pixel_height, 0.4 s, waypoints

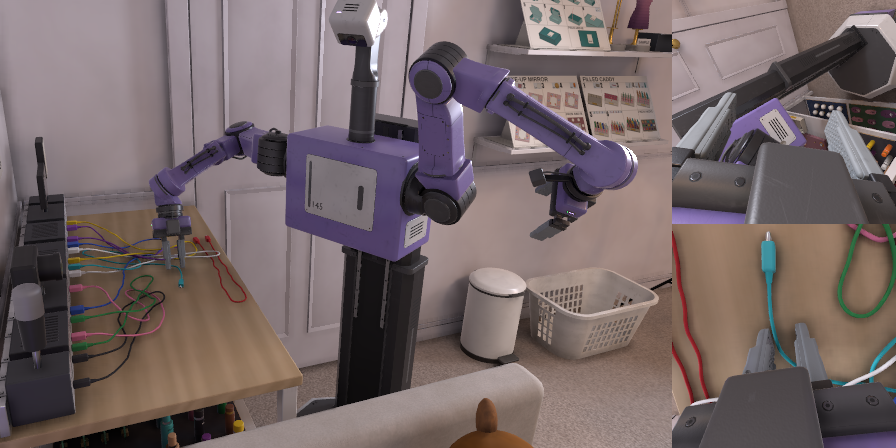R -386 654 1355, 16 91 -38, -92 0 -38, 25. L 439 371 1092, -18 67 72, -21 69 -70, 94. Base. Camera 675, 2 36 93, 100 -5 0

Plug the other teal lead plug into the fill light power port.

R174260029 L541211304 B500500500
